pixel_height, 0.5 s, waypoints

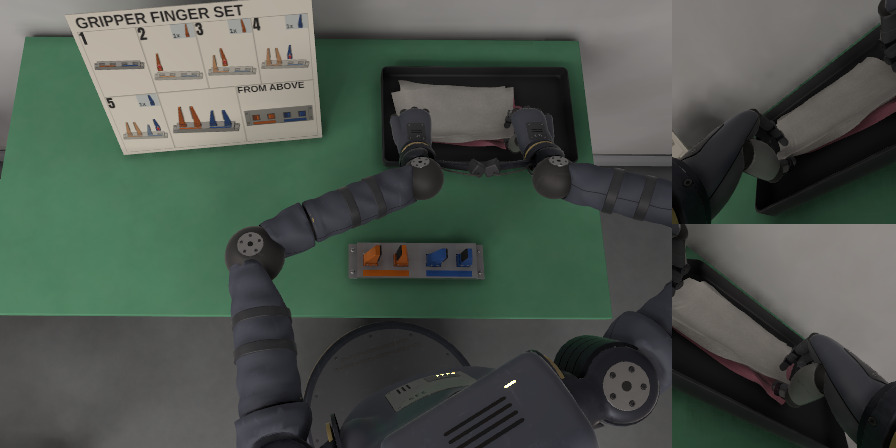R 361 1006 453, -1 96 28, 0 -28 96, 9, tips 15 30 124, 15 64 125, 6 43 69, -10 41 62, -22 40 56. L 164 1006 451, 0 96 28, 0 28 -96, 9, tips 15 -30 124, 16 -65 125, 6 -44 69, -10 -42 62, -22 -40 57. Base. Camera 1040, 0 97 25, 100 0 0

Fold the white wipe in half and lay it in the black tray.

R513128070499500500503t500497500i500501500m500500504r500500503l500500503 L415128069499500500504t500503500i499499500m500500503r500501503l501502502 B500500500
